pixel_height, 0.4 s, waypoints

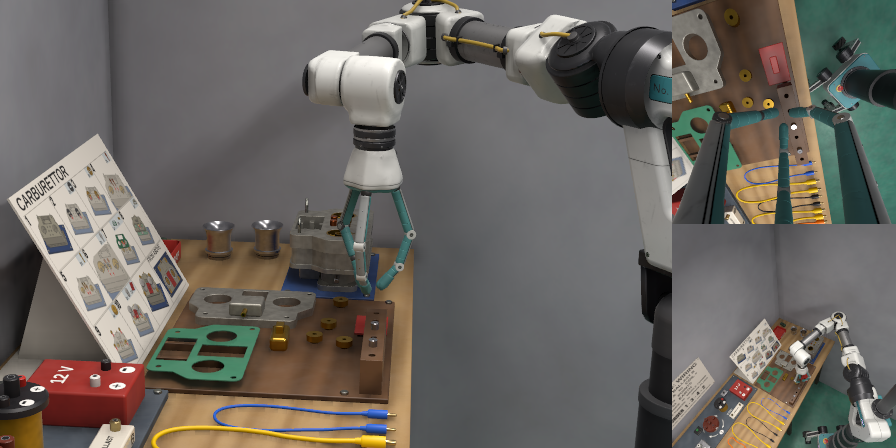R 61 540 1544, 0 100 0, 67 0 -75, 19, tips 0 -16 199, 14 8 199, -14 8 199. Base. Camera 644, 1 28 96, 100 -2 0

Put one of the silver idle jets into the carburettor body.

R372304087499502501501t500500500i500500500m501500500 B500500500
